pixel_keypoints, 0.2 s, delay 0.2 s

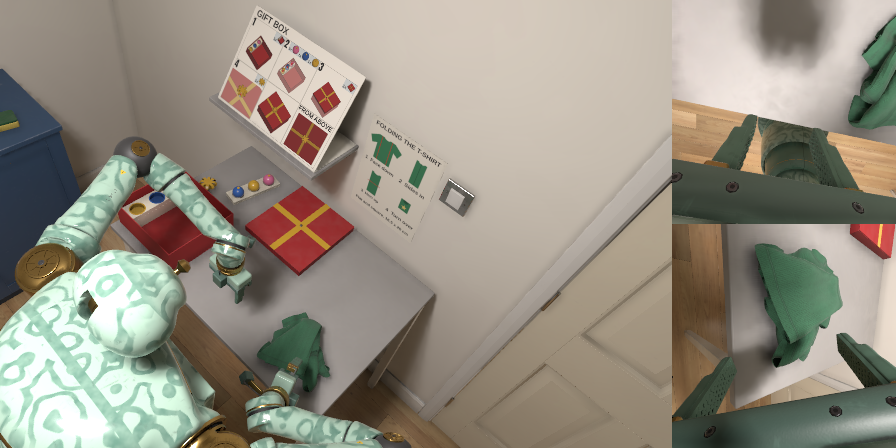R -121 403 1241, 14 1 99, 40 -92 -5, 110. L -285 179 1314, -17 62 76, 73 60 -32, 58. Base. Camera 2097, 16 -62 -77

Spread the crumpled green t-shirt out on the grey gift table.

R440760500442769500462701500 L412596519420642520403619516 B500500500
